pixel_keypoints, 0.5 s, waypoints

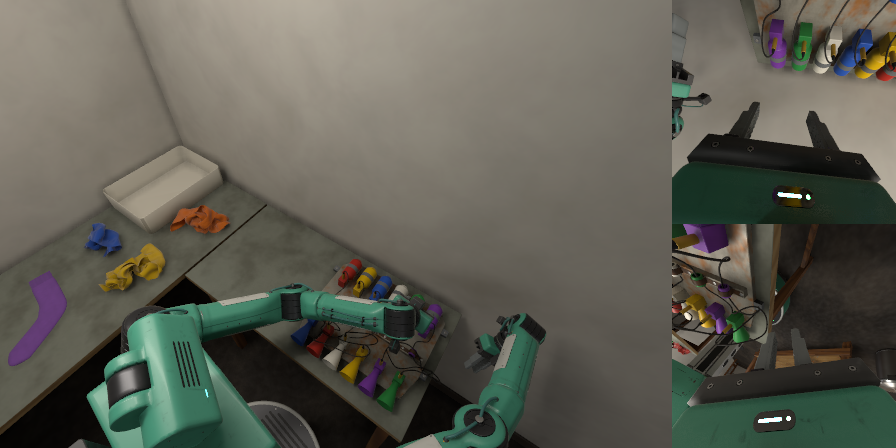R 422 440 1005, -50 70 50, 86 48 19, 22. L 247 250 971, 45 7 89, -75 -51 42, 70. Base. Camera 1145, 1 -65 -76

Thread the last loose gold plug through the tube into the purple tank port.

done
